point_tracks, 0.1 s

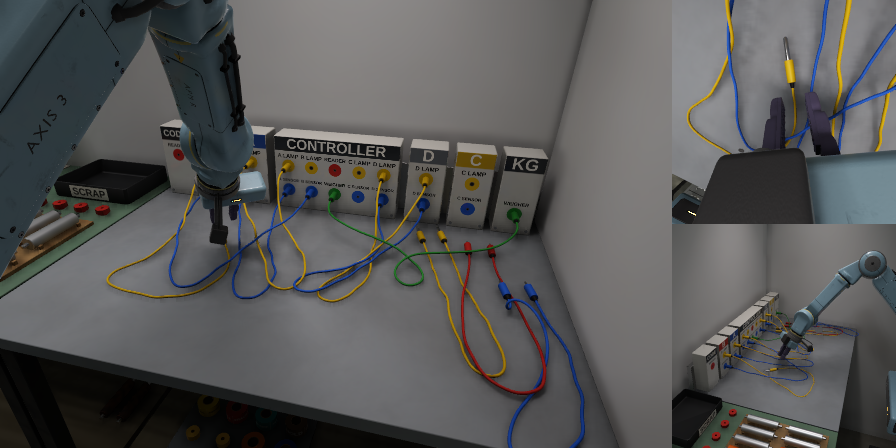R -212 -14 752, -23 54 81, 90 -20 39, 21. Base. Camera 1238, 1 -88 -47
0: (216.6, 171.9, 0.655)
1: (204.7, 217.1, 0.744)
2: (228.1, 212.8, 0.760)
base: (0.000, 0.000, 0.000)

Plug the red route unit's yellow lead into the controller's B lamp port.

0: (216.7, 173.6, 0.659)
1: (204.9, 218.5, 0.748)
2: (228.1, 214.1, 0.764)
